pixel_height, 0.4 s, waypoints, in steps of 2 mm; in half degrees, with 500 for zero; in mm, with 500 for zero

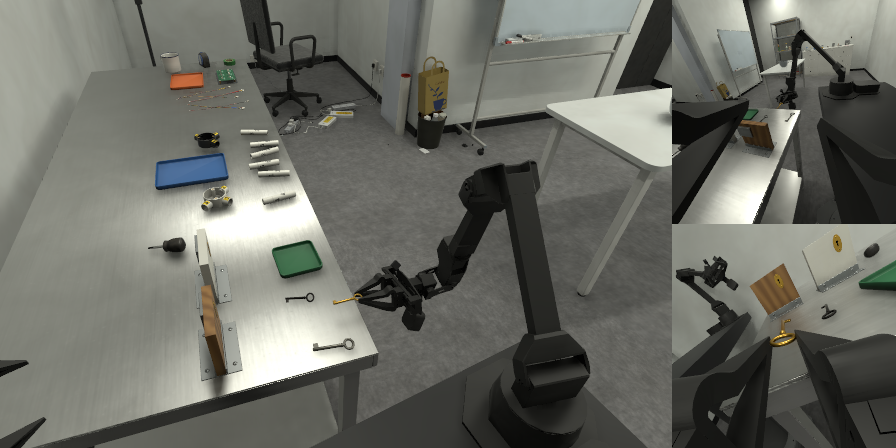R 59 667 593, -95 1 -31, -29 26 92, 23. L -335 425 236, 79 10 61, 53 39 -75, 66. Camera 1504, 0 62 79, 100 -1 0

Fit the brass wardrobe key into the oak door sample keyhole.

R336280450449501483490 L023395540500500500500
